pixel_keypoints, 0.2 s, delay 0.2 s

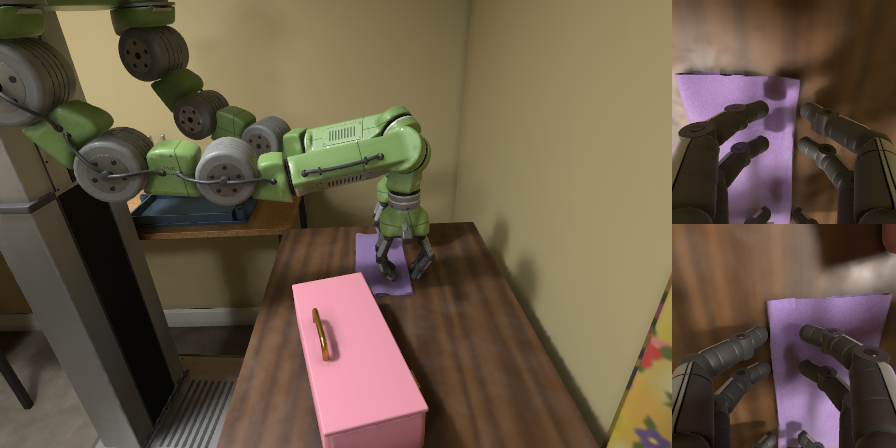R 139 94 830, 7 88 47, -100 4 8, 27, tips 18 -21 146, 18 22 147, -18 21 147, -18 -21 147. L 146 23 962, 7 88 47, 100 -3 -7, 27, tips 18 22 146, 18 -21 147, -18 -22 147, -18 22 147. Base. Camera 512, -7 -88 -47

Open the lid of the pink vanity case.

R568459474577540476557541475i500500500m500500500r500501500 L561417477570489479552490478t500500500i500499500m500500500r500500500 B500500500
